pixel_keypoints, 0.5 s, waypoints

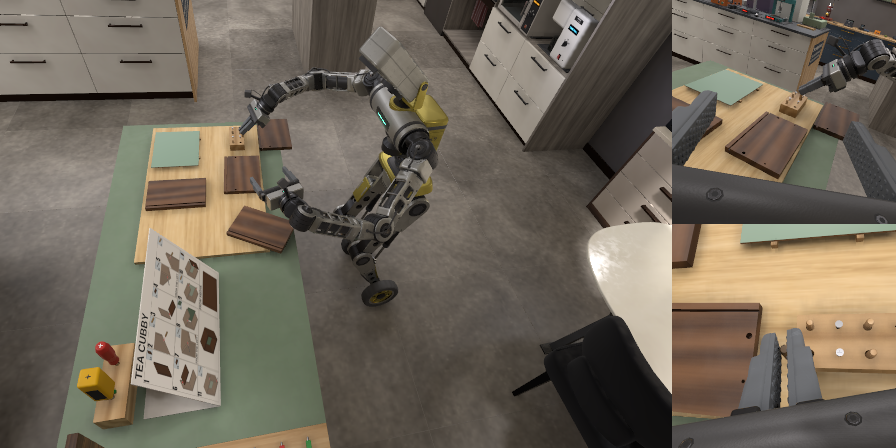R -378 -380 1608, -72 62 31, -39 -74 55, 7. L -208 -150 1241, -54 -64 55, 84 -35 41, 100. Base. Camera 2019, 11 -63 -77

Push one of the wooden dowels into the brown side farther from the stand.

R420350487401382490401379486 L451462500 B500500500
